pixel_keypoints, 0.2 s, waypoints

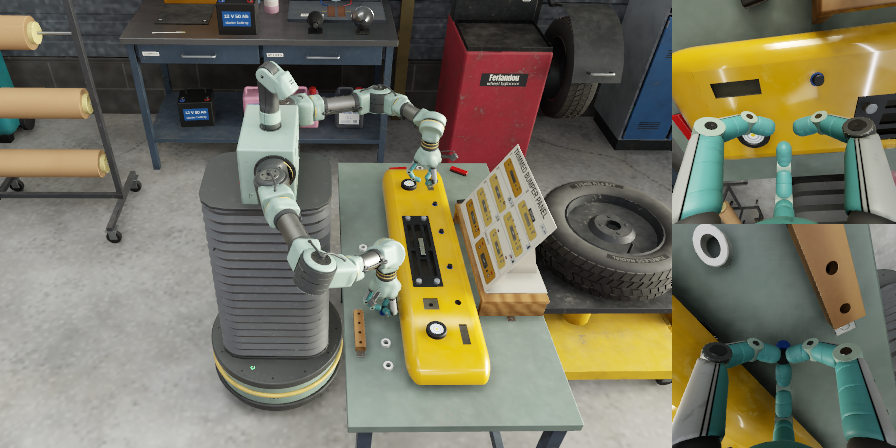R 143 262 1801, -2 76 65, -52 -56 65, 9, tips 0 -13 132, 10 5 132, -12 6 132. L 318 -151 2116, -2 76 65, 43 60 -68, 23, tips 0 19 132, 17 -10 133, -17 -10 132. Base. Camera 1382, 2 -76 -65

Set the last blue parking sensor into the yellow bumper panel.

R548584499547628501544622497t500514490i480489482m520489482 L591395500591442499582430502t500500500i500500500m501501500 B500500500
